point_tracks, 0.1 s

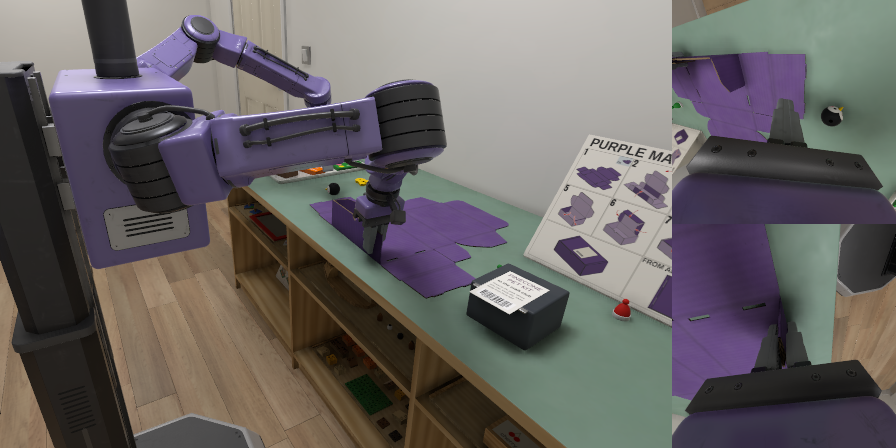R 82 47 966, -10 83 56, -89 18 -42, 13. L -24 -162 1228, 14 99 5, -21 -2 98, 0. Base. Camera 1274, 1 -91 -42
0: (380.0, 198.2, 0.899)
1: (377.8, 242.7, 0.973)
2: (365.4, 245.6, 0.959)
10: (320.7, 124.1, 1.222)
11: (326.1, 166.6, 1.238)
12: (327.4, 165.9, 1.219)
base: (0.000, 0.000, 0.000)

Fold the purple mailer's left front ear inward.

0: (383.5, 199.9, 0.888)
1: (377.8, 242.0, 0.968)
2: (366.9, 244.6, 0.956)
10: (315.1, 136.6, 1.267)
11: (321.1, 177.4, 1.280)
12: (323.7, 176.4, 1.262)
